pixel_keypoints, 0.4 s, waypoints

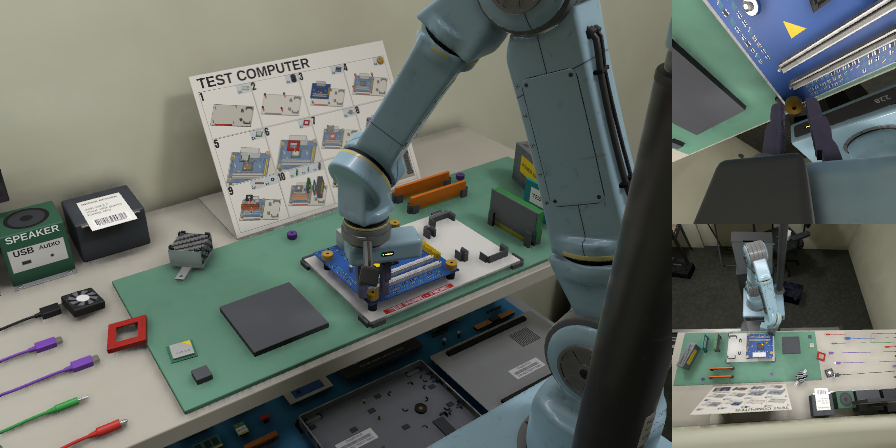R 44 94 970, 2 86 50, 97 -13 18, 22. Base. Camera 625, -2 -86 -50

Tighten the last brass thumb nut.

R533493493527611480538588506
